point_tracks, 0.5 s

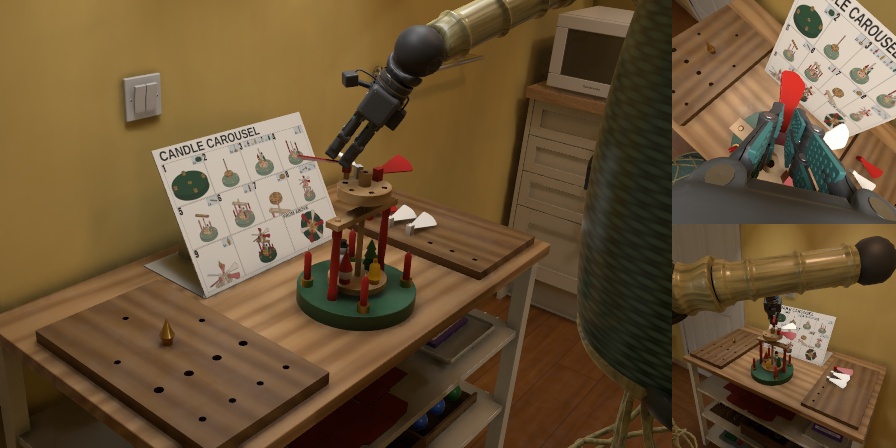R 13 -132 1384, -56 70 44, 21 -40 89, 13. Base. Camera 752, 6 -91 -41
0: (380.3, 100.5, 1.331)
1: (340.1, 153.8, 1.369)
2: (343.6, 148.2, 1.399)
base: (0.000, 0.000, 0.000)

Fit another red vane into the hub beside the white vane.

0: (379.2, 106.4, 1.335)
1: (339.8, 158.5, 1.378)
2: (342.0, 155.1, 1.396)
